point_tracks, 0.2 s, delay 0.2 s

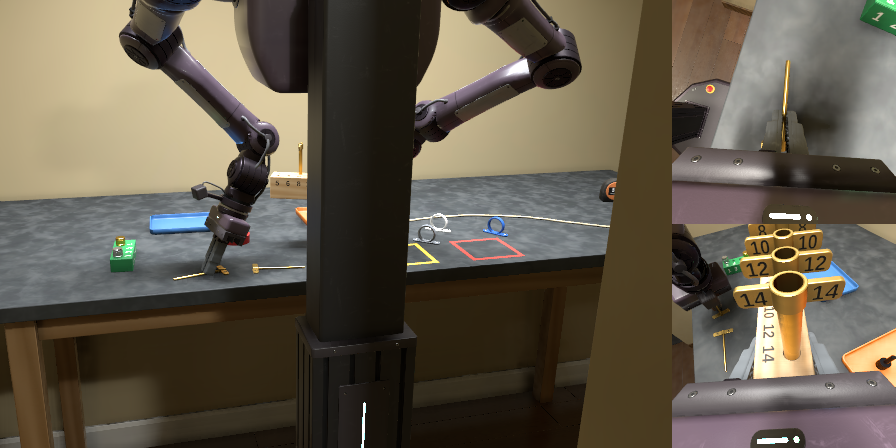R -31 -80 1564, -85 47 21, 7 -30 95, 50. L -262 91 1430, -39 92 8, -48 -28 83, 5. Base. Camera 543, 2 -95 -31
0: (367.4, 161.3, 1.539)
1: (319.9, 191.5, 1.531)
2: (322.7, 183.8, 1.597)
10: (230.1, 213.5, 1.419)
11: (206.0, 264.9, 1.440)
12: (210.0, 269.0, 1.419)
base: (0.000, 0.000, 0.000)

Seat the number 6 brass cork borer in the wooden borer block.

0: (367.6, 161.0, 1.538)
1: (320.2, 190.5, 1.535)
2: (322.6, 183.8, 1.592)
10: (224.2, 179.5, 1.407)
11: (208.5, 234.5, 1.432)
12: (211.4, 237.1, 1.415)
